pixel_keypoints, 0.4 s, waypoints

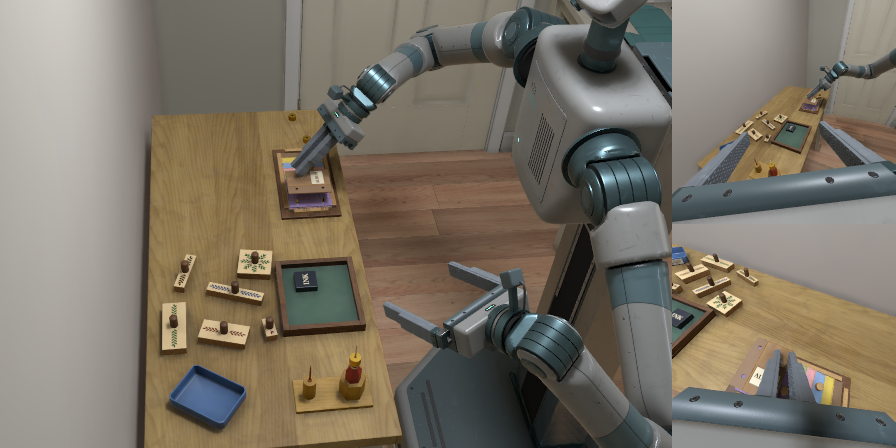R -84 -130 1925, -67 69 29, -40 -65 64, 14. L 141 106 1340, -57 -24 78, 79 -43 44, 128. Base. Camera 1319, 6 -72 -69

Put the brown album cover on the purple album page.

R498358500467419501462408499 L639634500 B500500500
